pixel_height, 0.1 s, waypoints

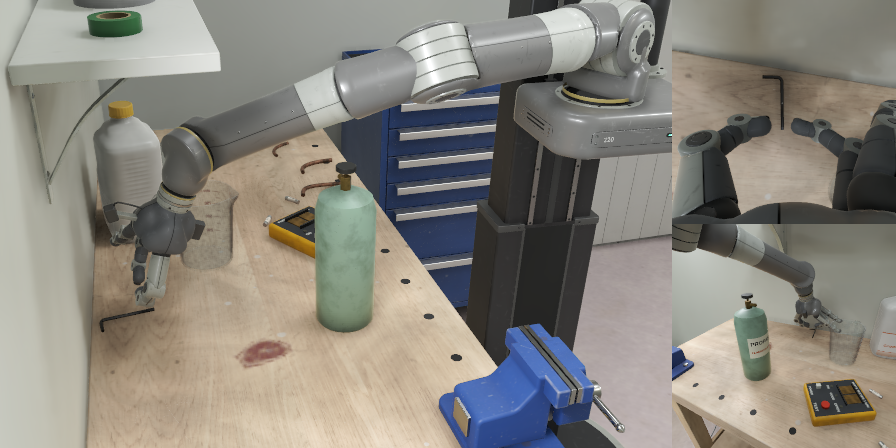R -337 682 1069, -42 91 -2, -33 -13 94, 24, tips 0 -28 158, 30 122 160, 0 19 160, -30 122 160. Camera 737, 0 46 89, 100 0 0

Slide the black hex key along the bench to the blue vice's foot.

R138287055500500501494t500506500i500503497m500500500r500503497
